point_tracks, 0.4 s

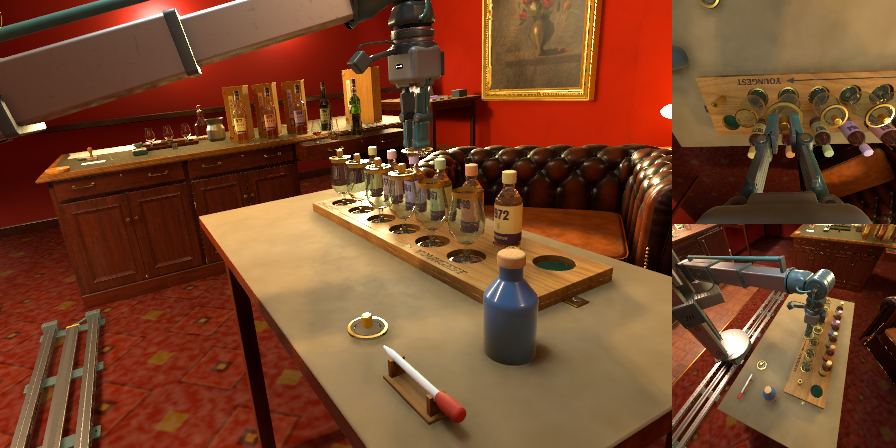R 127 -136 697, 9 95 30, -44 -24 87, 13. Base. Camera 309, -9 -95 -31
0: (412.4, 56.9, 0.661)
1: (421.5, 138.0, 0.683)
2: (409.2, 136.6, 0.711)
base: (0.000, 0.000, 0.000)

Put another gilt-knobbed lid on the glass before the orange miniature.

0: (426.2, 76.6, 0.692)
1: (432.2, 153.0, 0.721)
2: (424.7, 151.8, 0.738)
